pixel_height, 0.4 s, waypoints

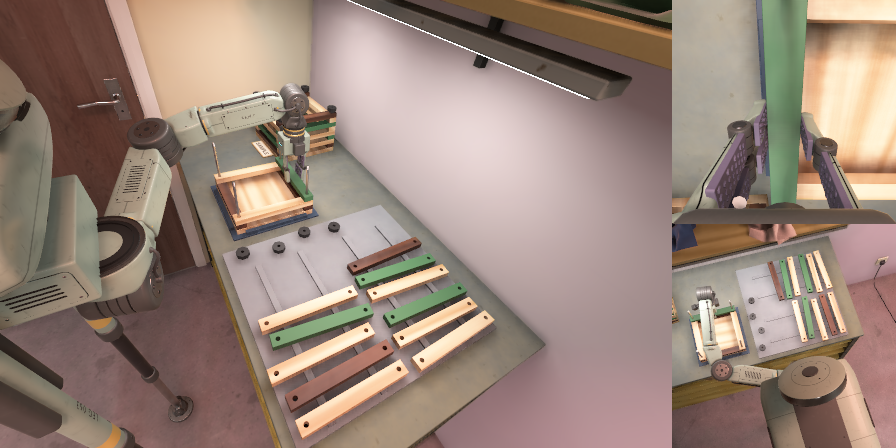R -81 593 835, 0 100 0, -87 0 -49, 29. Base. Camera 674, 7 69 72, 100 -10 0

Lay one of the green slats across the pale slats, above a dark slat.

R292174080500500500510 B500500500
